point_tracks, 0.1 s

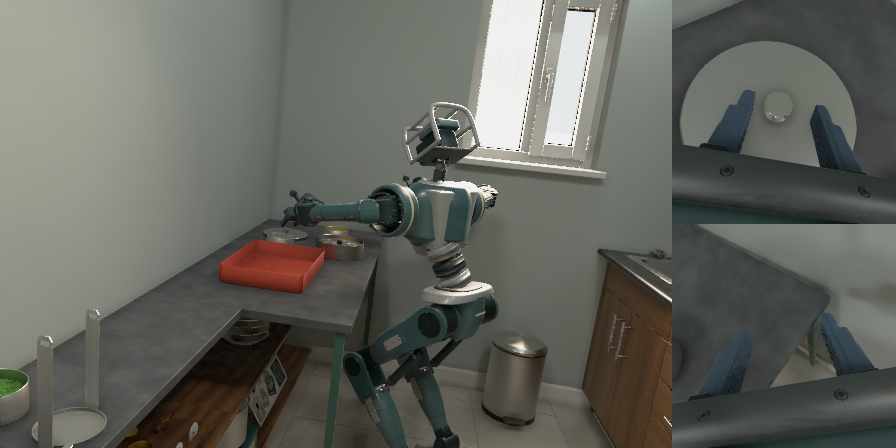R 262 -74 2477, -50 45 74, 81 -5 58, 64. L -209 -2 2366, -46 44 77, 85 -2 53, 53. Base. Camera 545, 10 -98 -20
0: (406.5, 194.6, 2.389)
1: (384.3, 207.5, 2.453)
2: (397.8, 206.9, 2.502)
10: (299.2, 210.3, 2.274)
11: (295.3, 222.5, 2.385)
12: (280.7, 222.8, 2.347)
base: (0.000, 0.000, 0.000)

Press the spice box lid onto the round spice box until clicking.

10: (296.8, 214.0, 2.284)
11: (292.3, 226.0, 2.394)
12: (279.1, 226.2, 2.359)
